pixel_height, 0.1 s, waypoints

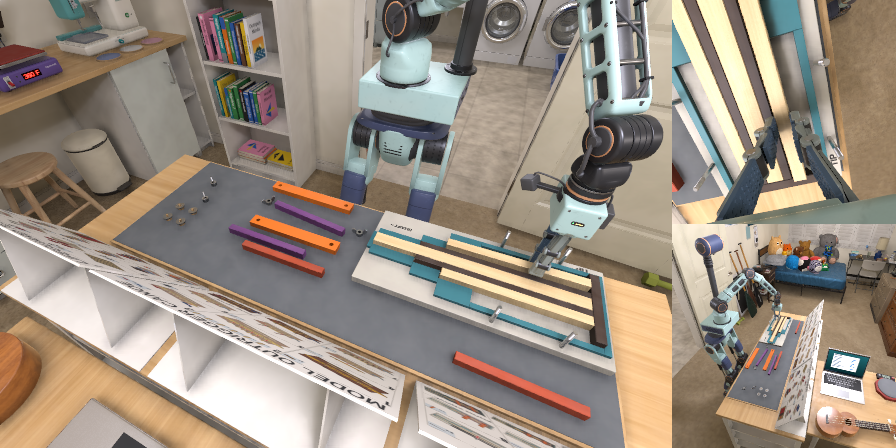R 408 532 420, 1 100 0, 42 0 91, 19. Base. Camera 610, -1 71 71, 100 1 0

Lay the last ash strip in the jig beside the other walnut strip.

R540264076500500500481 B500500500
